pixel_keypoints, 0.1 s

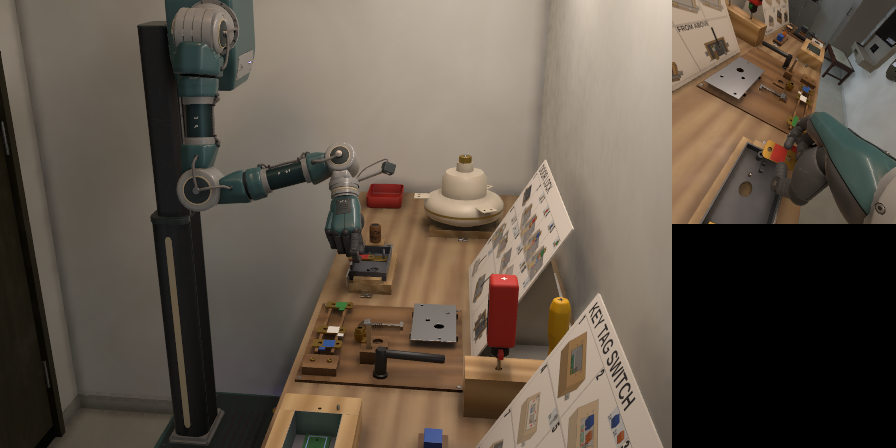R 50 77 1612, 20 93 31, -17 34 -92, 11, tips 17 28 107, 18 64 108, 6 45 64, -10 43 57, -22 42 51. Base. Camera 693, -2 -94 -35

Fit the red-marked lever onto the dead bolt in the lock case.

R519461530530534526529539533t501507497i501493497m500501499r499501500l500500500 B500500500
